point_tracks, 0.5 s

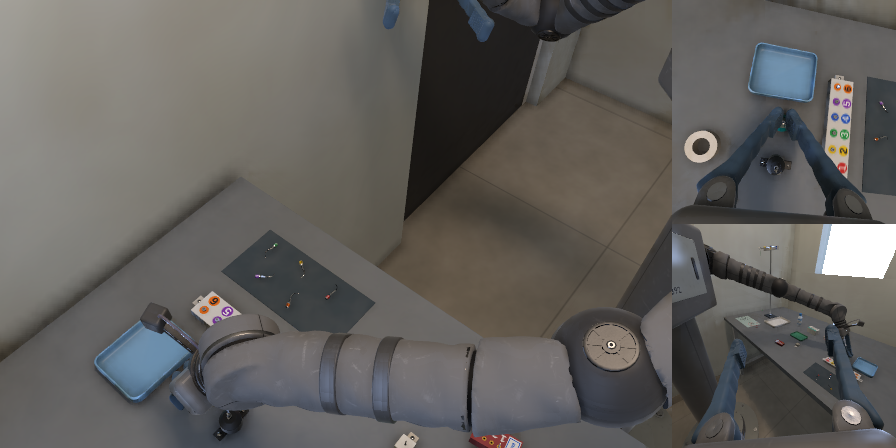R 141 -277 896, 11 81 -58, -97 -5 -25, 124. L -194 203 863, -41 26 87, 64 -59 48, 4. Camera 831, -1 -64 -77
0: (421.5, -29.9, 0.966)
1: (485.4, 27.6, 0.914)
2: (388.4, 14.1, 0.878)
10: (211.1, 370.2, 0.759)
11: (195.1, 369.9, 0.869)
12: (181.7, 382.6, 0.858)

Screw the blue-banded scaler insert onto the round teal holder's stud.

0: (421.6, -30.0, 0.966)
1: (485.5, 27.6, 0.914)
2: (388.5, 14.1, 0.878)
10: (210.9, 369.8, 0.758)
11: (203.9, 361.2, 0.876)
12: (172.1, 391.2, 0.849)
